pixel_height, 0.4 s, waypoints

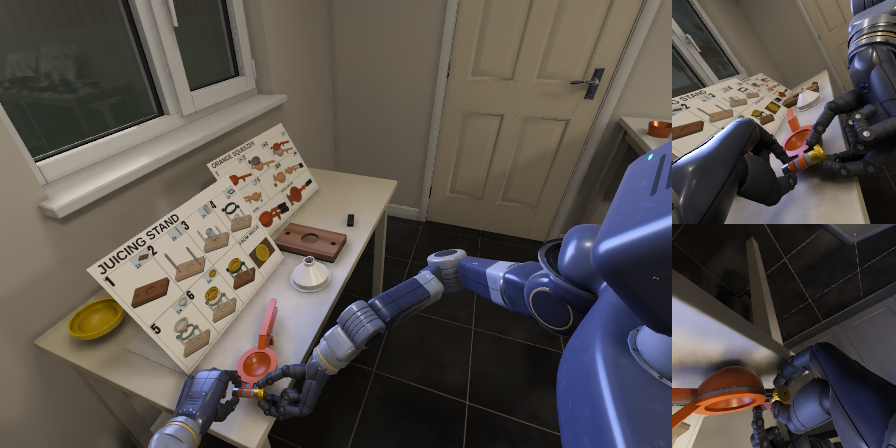R -157 632 346, -99 13 -4, 13 85 -51, 17, tips 13 30 124, 24 59 125, 6 63 125, -10 42 56, -22 42 51. L -213 625 343, 16 86 49, -3 50 -87, 4, tips 15 -33 124, 17 -59 125, 7 -45 62, -10 -43 56, -22 -42 51. Base. Camera 671, -2 57 82, 100 3 0

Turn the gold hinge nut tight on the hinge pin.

R264392039499500501504t500498500i501502500m500502500r500499500l500500500 L234391046500500500496t505471487i504528487m500501501r500500500l500500500 B500500500
